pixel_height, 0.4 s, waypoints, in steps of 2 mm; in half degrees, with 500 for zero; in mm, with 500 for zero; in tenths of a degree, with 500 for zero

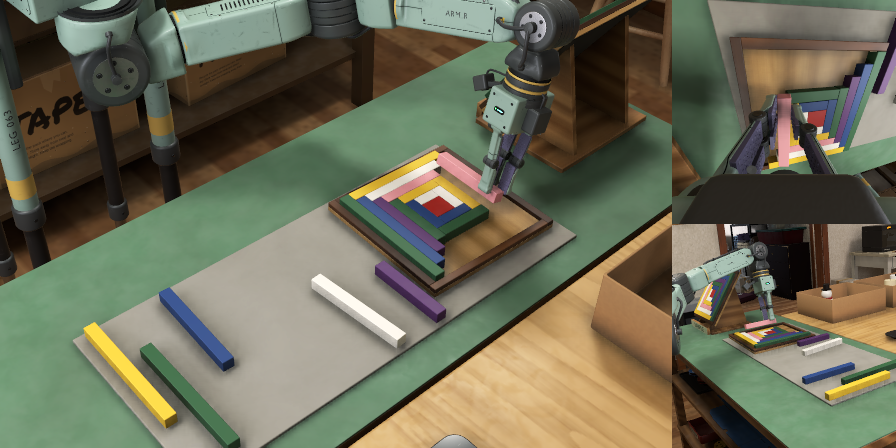R 236 897 1131, -21 97 -16, -76 -26 -60, 17. Base. Camera 1769, 0 66 75, 100 0 0

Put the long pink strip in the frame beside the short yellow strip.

R494178436500500500494 B500500500
